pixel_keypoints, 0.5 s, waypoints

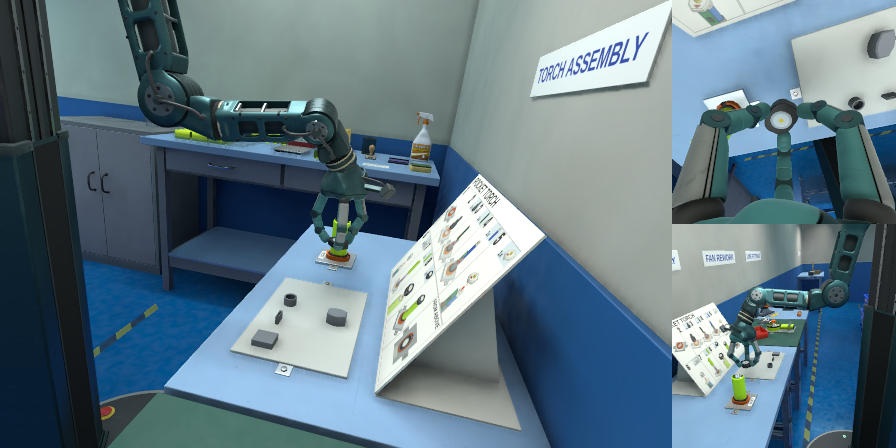R 3 32 753, -11 95 30, -83 8 -55, 36, tips 0 -27 152, 22 13 152, -23 13 151. Base. Camera 361, 11 -94 -31

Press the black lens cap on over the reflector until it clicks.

R511410564509487562499492561t500513495i487490494m512491494 B500500500
